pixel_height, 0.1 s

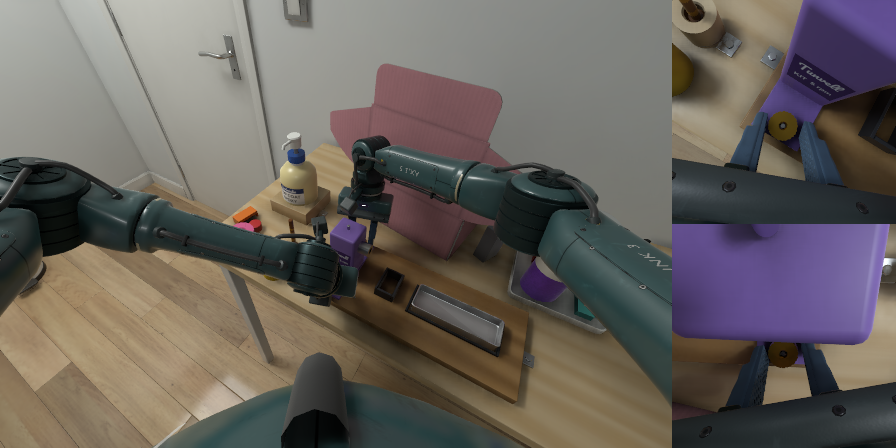R 58 493 451, -5 98 -19, -96 1 28, 34. L -10 491 330, 10 88 47, 98 0 -20, 34. Base. Head -3 44. Camera 536, 0 70 72, 100 0 0

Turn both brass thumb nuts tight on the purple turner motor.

R360239043500462499500 L331283045501463500500 B500500500
